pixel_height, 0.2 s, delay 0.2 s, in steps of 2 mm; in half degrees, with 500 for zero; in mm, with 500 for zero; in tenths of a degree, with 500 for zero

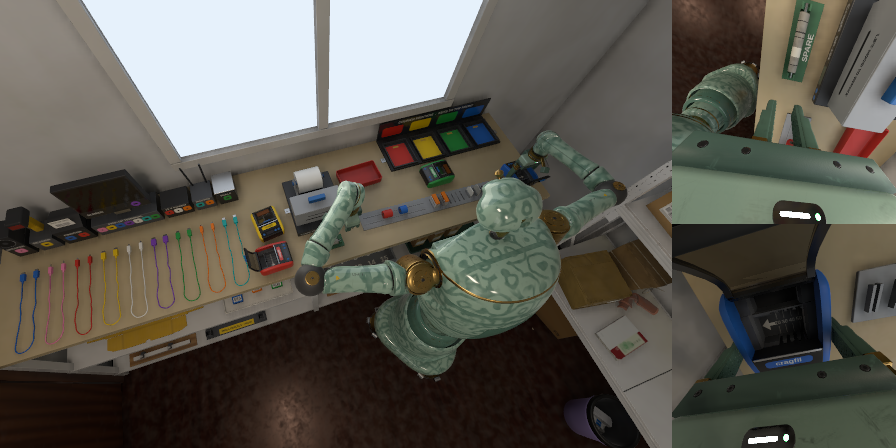R 874 1159 863, 0 100 -1, -94 0 -33, 107. L 72 1046 528, 0 100 -1, -30 1 95, 23. Base. Camera 2043, 3 89 45, 100 -3 0

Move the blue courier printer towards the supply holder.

R515176427500500500490 L346224499 B500500500
